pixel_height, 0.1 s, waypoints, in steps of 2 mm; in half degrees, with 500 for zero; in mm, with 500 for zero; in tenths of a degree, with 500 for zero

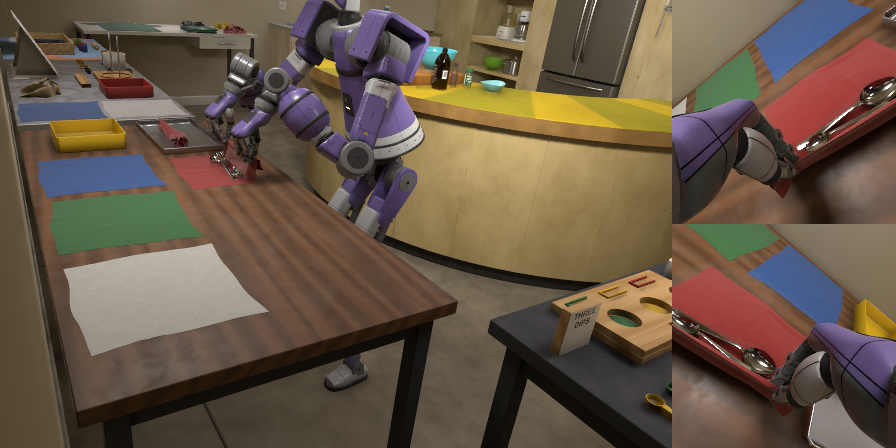R -304 466 1594, 14 99 8, -85 16 -51, 0, tips 15 37 125, 24 47 125, 7 49 126, -10 43 56. L -202 465 1423, 14 99 8, 85 -16 51, 0, tips 15 -37 125, 25 -48 125, 7 -49 126, -10 -43 56. Base. Camera 1409, 3 41 91, 100 -8 0

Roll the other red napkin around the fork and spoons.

R223138472500500500500t502515495i498495498m499492496r500500500 L249157472500500500500t501486495i497506497m499507496r500501501 B499500500
